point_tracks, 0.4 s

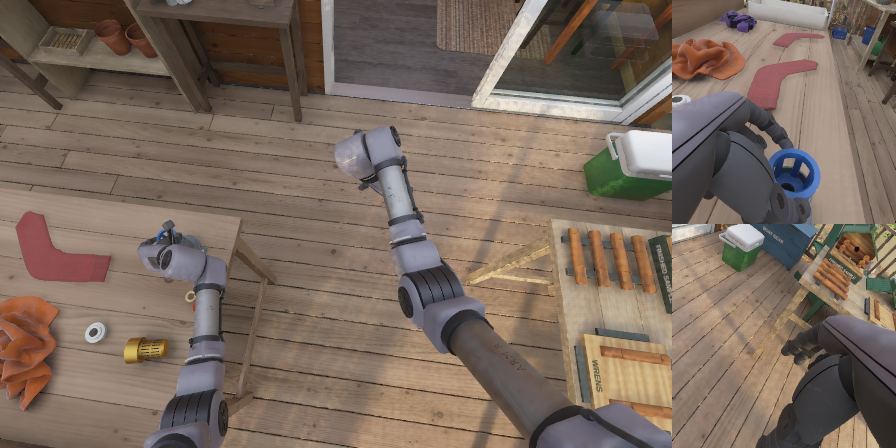R 131 -94 835, -7 28 96, 99 11 4, 96, tips 15 -12 123, 26 105 124, 5 106 125, -16 106 122, -40 102 103. L -472 43 837, -15 -32 94, 95 -31 5, 33, tips 15 -13 124, 23 -75 126, 5 -45 63, -12 -43 56, -28 -40 51. Base. Camera 1717, 0 -36 -93
0: (393.4, 169.4, 0.720)
1: (361.5, 186.3, 0.832)
2: (402.9, 191.3, 0.837)
3: (0.015, -0.012, 0.123)
4: (0.026, 0.105, 0.124)
5: (0.005, 0.106, 0.125)
6: (-0.016, 0.106, 0.122)
7: (-0.040, 0.102, 0.103)
10: (146.1, 256.8, 0.725)
11: (174.0, 235.5, 0.838)
12: (155.5, 241.4, 0.836)
13: (0.015, -0.013, 0.124)
14: (0.023, -0.075, 0.126)
15: (0.005, -0.045, 0.063)
16: (-0.012, -0.043, 0.056)
17: (-0.028, -0.040, 0.051)
base: (0.000, 0.000, 0.000)

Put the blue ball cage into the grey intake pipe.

0: (393.4, 169.4, 0.720)
1: (361.5, 186.3, 0.832)
2: (402.8, 191.3, 0.837)
10: (148.6, 258.3, 0.734)
11: (173.3, 237.9, 0.848)
12: (160.2, 242.1, 0.846)
13: (0.017, -0.022, 0.124)
14: (0.022, -0.067, 0.124)
16: (-0.012, -0.043, 0.055)
17: (-0.027, -0.040, 0.052)
